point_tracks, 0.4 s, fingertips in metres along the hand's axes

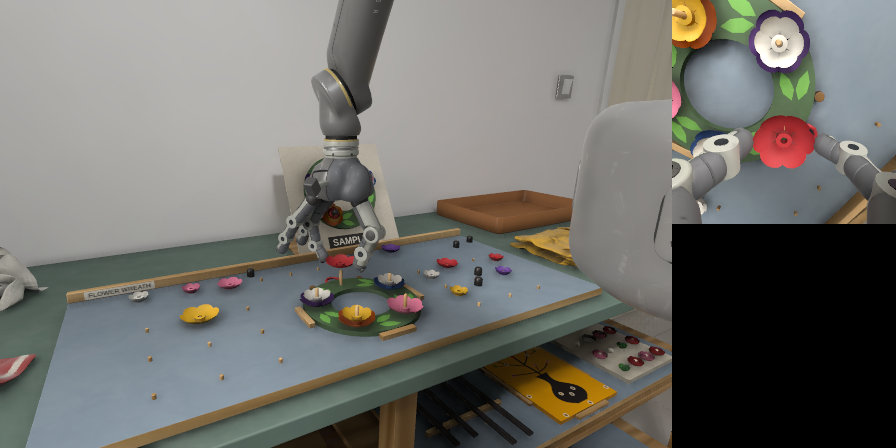R 8 55 715, 0 96 26, -84 -14 52, 54, tips 0 -40 175, 30 111 167, 0 38 178, -30 111 167. Base. Camera 327, 0 -96 -27
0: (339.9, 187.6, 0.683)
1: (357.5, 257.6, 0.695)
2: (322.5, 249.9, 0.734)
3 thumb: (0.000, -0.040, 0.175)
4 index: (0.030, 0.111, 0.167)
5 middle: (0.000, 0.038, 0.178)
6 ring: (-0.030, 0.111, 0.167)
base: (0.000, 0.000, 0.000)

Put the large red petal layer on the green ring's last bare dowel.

0: (339.8, 191.6, 0.685)
1: (353.7, 260.5, 0.701)
2: (325.7, 254.2, 0.732)
3 thumb: (0.000, -0.037, 0.175)
5 middle: (0.000, 0.033, 0.177)
